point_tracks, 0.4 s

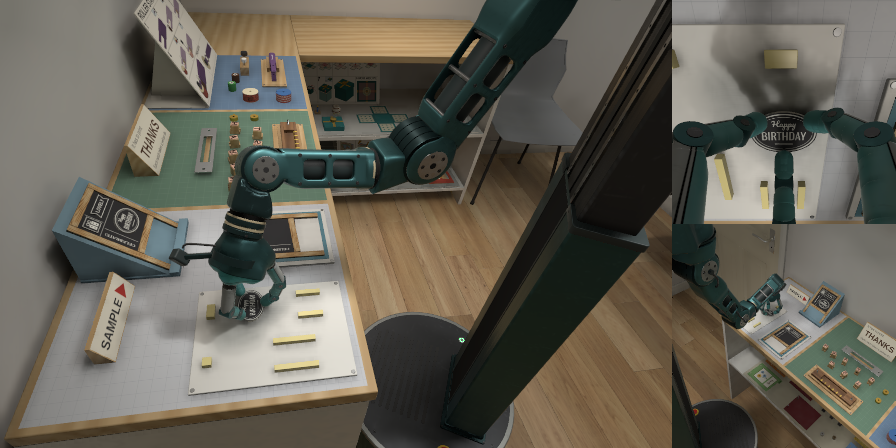R -151 132 690, -7 73 68, 36 -62 70, 38, tips 0 -26 152, 25 14 152, -24 14 152. Base. Camera 1456, 7 -73 -68
0: (240.9, 252.0, 0.609)
1: (238.3, 312.6, 0.670)
2: (255.8, 287.1, 0.711)
3: (0.000, -0.026, 0.152)
4: (0.025, 0.014, 0.152)
5: (-0.024, 0.014, 0.152)
base: (0.000, 0.000, 0.000)

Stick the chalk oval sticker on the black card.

0: (242.0, 240.6, 0.607)
1: (241.5, 299.1, 0.673)
2: (254.6, 280.4, 0.703)
3: (0.000, -0.024, 0.151)
4: (0.020, 0.012, 0.151)
5: (-0.018, 0.011, 0.150)
